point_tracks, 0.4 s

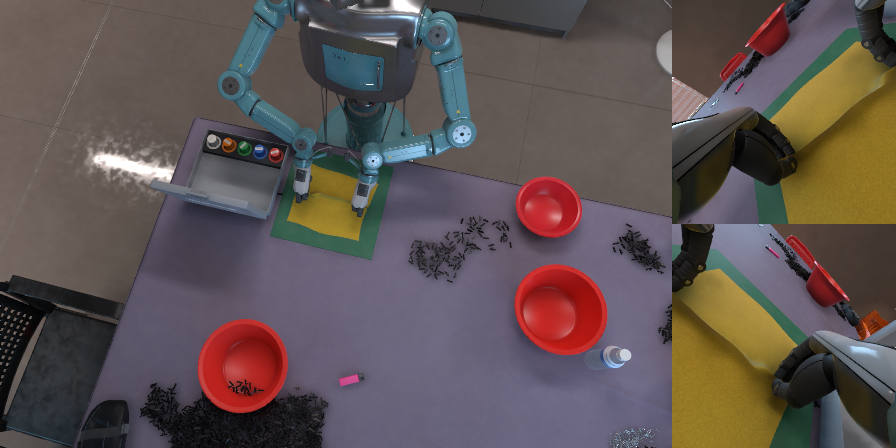R -105 -108 1915, 5 31 95, -27 92 -29, 2, tips 16 40 120, 20 53 122, 5 61 122. L 80 -62 1891, 4 31 95, 27 -92 29, 2, tips 16 -37 121, 21 -51 122, 4 -57 123. Base. Camera 1800, -5 -31 -95
0: (301.2, 178.6, 1.802)
1: (305.8, 189.1, 1.919)
2: (304.0, 194.9, 1.912)
3: (0.016, 0.040, 0.120)
4: (0.020, 0.053, 0.122)
5: (0.005, 0.061, 0.122)
10: (358.2, 192.1, 1.777)
11: (359.1, 202.0, 1.894)
12: (357.5, 207.8, 1.887)
13: (0.016, -0.037, 0.121)
14: (0.021, -0.051, 0.122)
15: (0.004, -0.057, 0.123)
base: (0.000, 0.000, 0.000)

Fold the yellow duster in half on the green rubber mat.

0: (301.4, 179.1, 1.806)
1: (305.8, 189.9, 1.922)
2: (304.2, 195.1, 1.916)
3: (0.018, 0.061, 0.111)
4: (0.019, 0.036, 0.116)
5: (0.004, 0.053, 0.121)
10: (358.2, 192.5, 1.780)
11: (359.0, 202.7, 1.896)
12: (357.6, 207.9, 1.890)
13: (0.019, -0.061, 0.112)
14: (0.020, -0.037, 0.116)
15: (0.005, -0.048, 0.120)
